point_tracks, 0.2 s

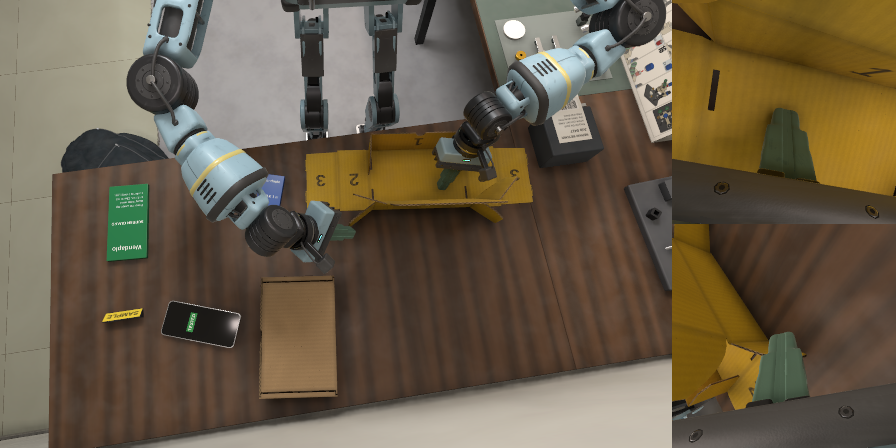R 25 18 950, 66 3 75, -39 87 31, 0. L 248 -94 1055, -23 57 79, -97 -6 -24, 0. Base. Camera 1008, 1 -26 -96
0: (306.0, 230.7, 0.861)
1: (348.8, 227.4, 0.947)
2: (345.0, 235.6, 0.953)
10: (465.7, 146.4, 0.960)
11: (438.1, 182.2, 1.053)
12: (446.0, 182.9, 1.058)
base: (0.000, 0.000, 0.000)

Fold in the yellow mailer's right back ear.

0: (320.5, 235.5, 0.887)
1: (361.4, 231.8, 0.972)
2: (357.6, 239.7, 0.979)
10: (463.5, 148.1, 0.972)
11: (436.3, 182.6, 1.066)
12: (444.3, 183.3, 1.071)
